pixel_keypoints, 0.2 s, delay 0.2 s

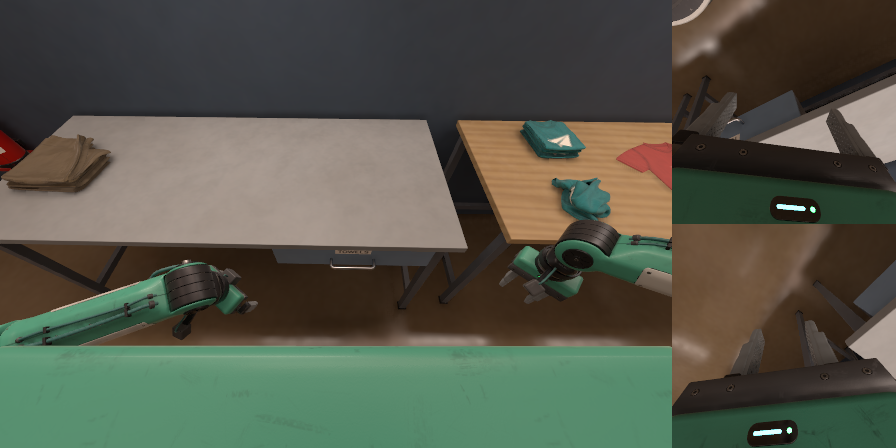R 440 159 611, 1 59 81, -71 -57 42, 50. L -256 169 645, -1 27 96, -77 -61 17, 110. Base. Head 0 54. Camera 1540, 0 -58 -81

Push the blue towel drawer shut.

R712563499 L339578461346577460388613455 B500500500
